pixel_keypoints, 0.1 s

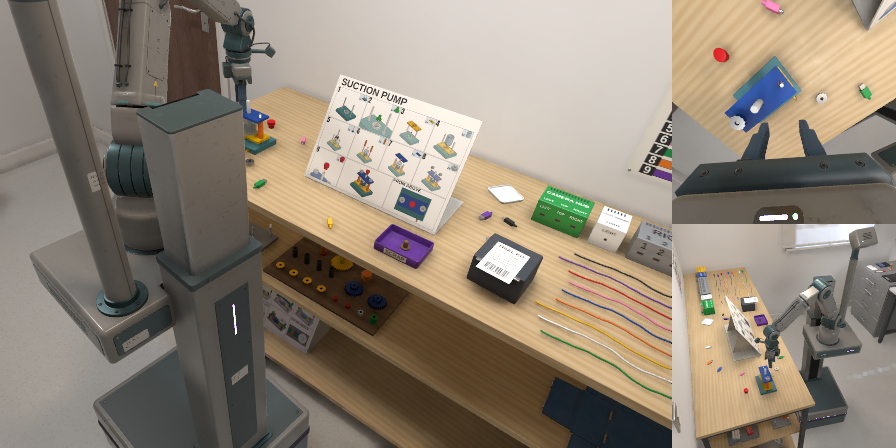R -277 -358 1380, -8 78 62, 33 60 -73, 42. Base. Camera 751, 7 -78 -62

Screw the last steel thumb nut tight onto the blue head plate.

R405267488402323486413335492 B500500500
